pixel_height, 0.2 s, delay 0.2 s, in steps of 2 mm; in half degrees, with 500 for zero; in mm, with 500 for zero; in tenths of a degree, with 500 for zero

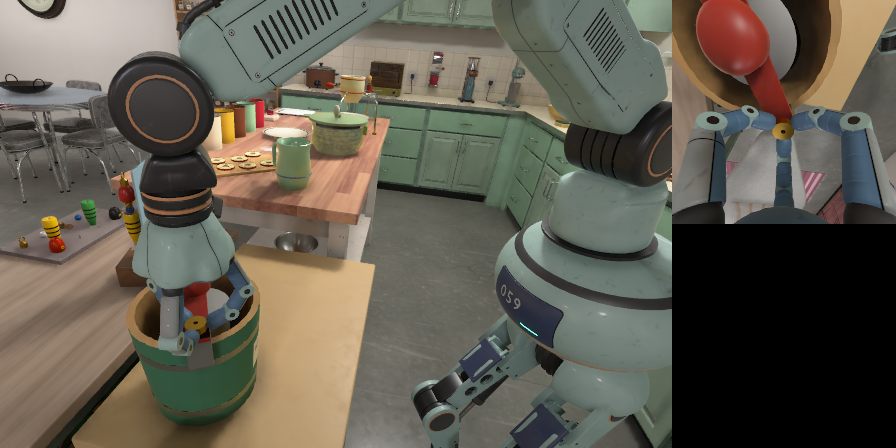R -139 302 306, -1 100 1, 87 1 -50, 20, tips 0 -19 133, 15 9 133, -16 9 133. Base. Camera 1189, 3 45 89, 100 -7 0

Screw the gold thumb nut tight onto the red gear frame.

R197329443499612501482t500511493i486492489m514491488 B500500500
